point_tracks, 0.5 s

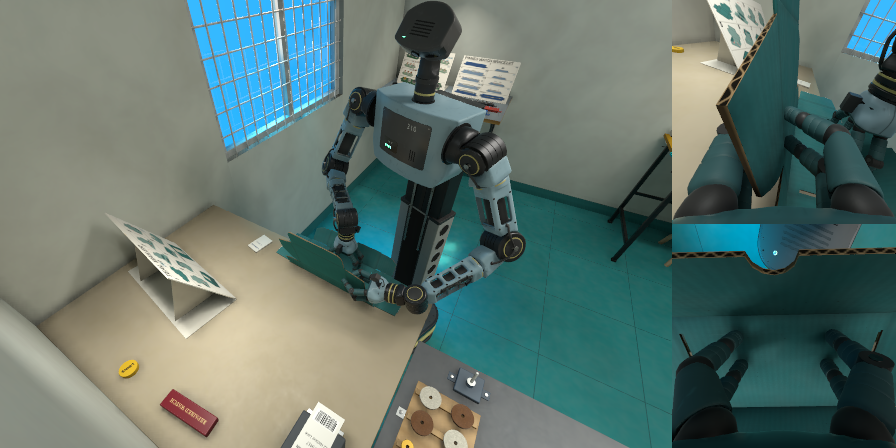R 36 146 1182, 0 75 66, 83 37 -42, 85, tips 18 -50 131, 19 51 131, -19 50 131, -19 -51 131. L 39 188 990, -87 -14 47, 40 -76 52, 0, tips 19 6 129, 19 -7 131, -19 -6 130, -19 6 130. Base. Camera 1711, 0 -75 -67
0: (345.1, 238.4, 1.103)
1: (333.2, 255.1, 1.204)
2: (356.0, 266.6, 1.160)
3: (0.018, -0.050, 0.131)
4: (0.019, 0.051, 0.131)
5: (-0.019, 0.050, 0.131)
6: (-0.019, -0.051, 0.131)
10: (382.1, 290.0, 0.934)
11: (348.2, 278.5, 0.995)
12: (345.8, 283.8, 0.985)
13: (0.019, 0.006, 0.129)
14: (0.019, -0.007, 0.131)
15: (-0.019, -0.006, 0.130)
16: (-0.019, 0.006, 0.130)
base: (0.000, 0.000, 0.000)

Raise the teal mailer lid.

0: (344.6, 239.6, 1.107)
1: (333.1, 256.0, 1.209)
2: (355.5, 267.5, 1.165)
4: (0.019, 0.050, 0.131)
6: (-0.019, -0.049, 0.132)
10: (390.3, 279.0, 0.974)
11: (356.0, 269.5, 1.028)
12: (353.9, 272.9, 1.012)
13: (0.019, -0.015, 0.117)
14: (0.019, 0.027, 0.106)
15: (-0.019, 0.025, 0.107)
16: (-0.019, -0.025, 0.107)
